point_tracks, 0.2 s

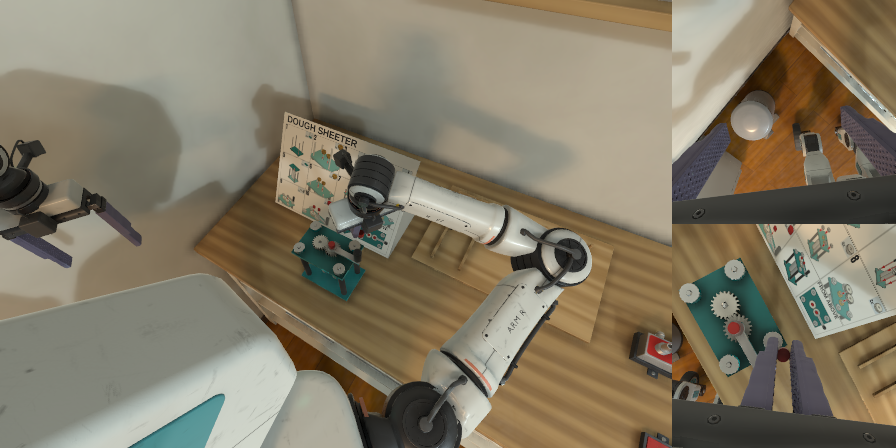R 53 13 762, 0 31 95, 93 -36 12, 15. L -467 50 672, 10 54 84, 95 -30 8, 128. Base. Camera 890, -10 -54 -84
0: (363.1, 210.1, 0.648)
1: (351.6, 231.4, 0.760)
2: (365.8, 225.9, 0.764)
10: (51.1, 214.2, 0.571)
11: (136.8, 236.7, 0.678)
12: (61.6, 259.9, 0.666)
base: (0.000, 0.000, 0.000)

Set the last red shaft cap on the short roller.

0: (337.0, 211.4, 0.657)
1: (331.3, 231.4, 0.769)
2: (339.1, 227.8, 0.772)
10: (51.2, 214.3, 0.571)
11: (136.8, 236.7, 0.678)
12: (61.7, 259.9, 0.666)
